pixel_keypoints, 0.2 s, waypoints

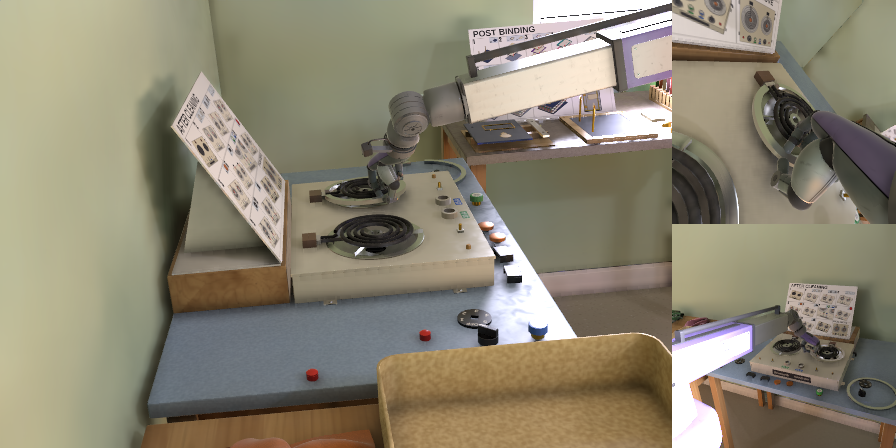R 101 -44 1602, 12 93 34, -40 -27 88, 0, tips 18 37 104, 19 58 104, 7 33 70, -8 29 65, -17 31 57. Base. Camera 662, -8 -92 -39

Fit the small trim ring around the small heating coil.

R542383500550468500545465500t499500500i500501500m500500500r500500501l501500501
